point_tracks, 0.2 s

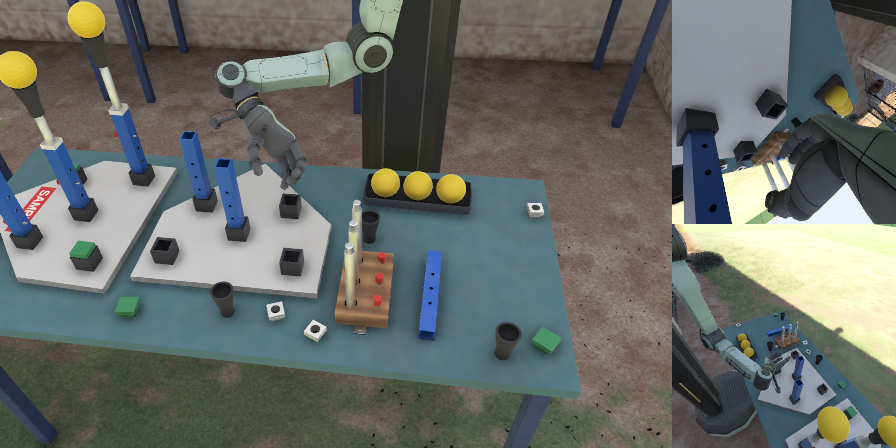R -144 -110 1283, 9 80 -60, 77 32 55, 56, tips 19 19 149, 27 93 150, 5 94 149, -16 94 145. Base. Camera 991, -3 -71 -71
0: (270.4, 137.3, 1.354)
1: (257.5, 168.3, 1.262)
2: (285.3, 180.5, 1.303)
3: (0.019, 0.019, 0.149)
4: (0.027, 0.093, 0.150)
5: (0.005, 0.094, 0.149)
6: (-0.016, 0.094, 0.145)
base: (0.000, 0.000, 0.000)

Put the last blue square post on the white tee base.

0: (279.9, 138.5, 1.331)
1: (276.5, 173.5, 1.243)
2: (299.2, 185.1, 1.299)
